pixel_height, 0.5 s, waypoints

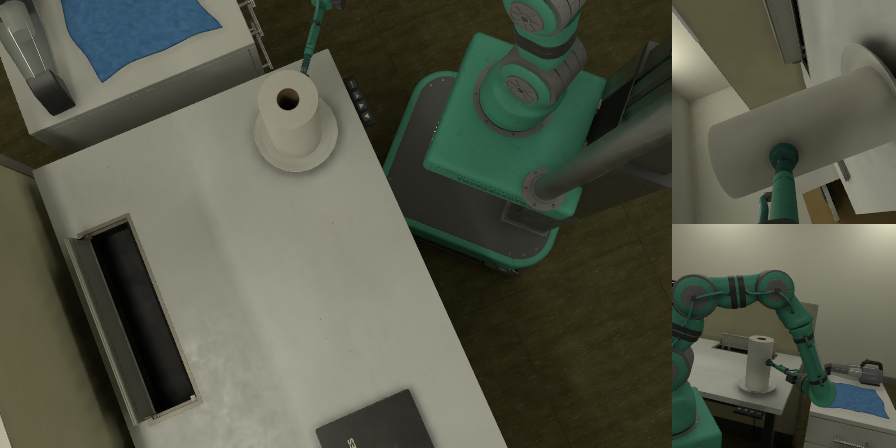R -77 1180 438, -25 1 -97, 20 98 -4, 40. Camera 1329, -1 99 13, 100 1 0

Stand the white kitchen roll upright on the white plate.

R306040211500498500500
